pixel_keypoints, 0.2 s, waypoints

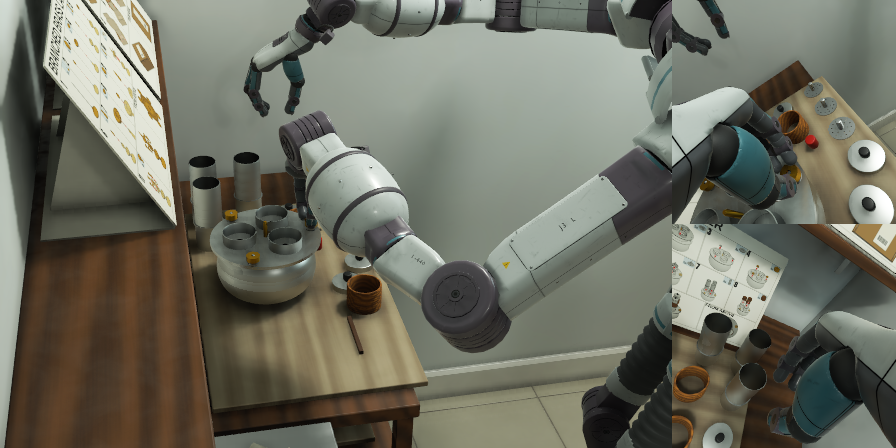R -126 -250 2143, 1 85 52, -100 -3 5, 32, tips 21 31 153, 34 84 155, 9 84 154. L -50 -20 1981, 0 86 52, 20 51 -84, 11, tips 20 -42 154, 34 -73 154, 9 -73 154. Base. Camera 1174, 1 -85 -52

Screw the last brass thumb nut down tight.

R438242500452322500428321500t500500500i500500500m500500500 L474400500480485503469479496t501499500i500500500m500501500 B500500500
